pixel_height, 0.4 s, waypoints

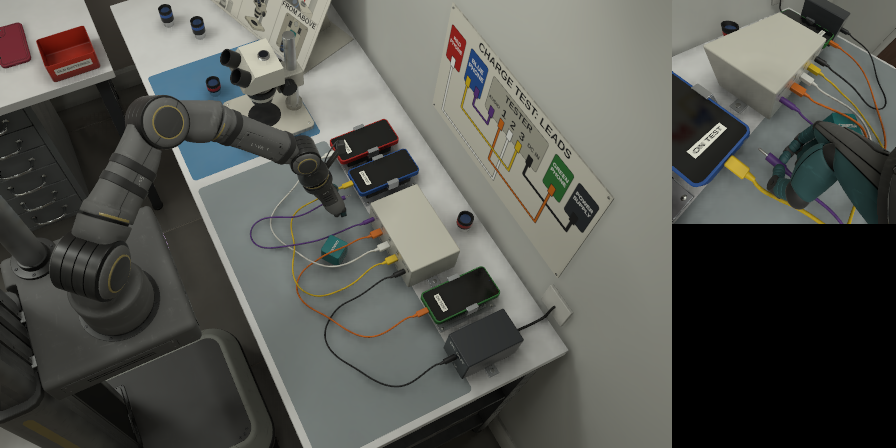R 4 1262 785, 8 85 52, 41 45 -79, 0, tips 16 29 90, 16 45 92, 6 38 53. Base. Camera 1300, 0 87 50, 100 0 0

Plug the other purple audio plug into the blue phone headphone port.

R342198038499499501500t501507496i502493496m500499500 B500500500
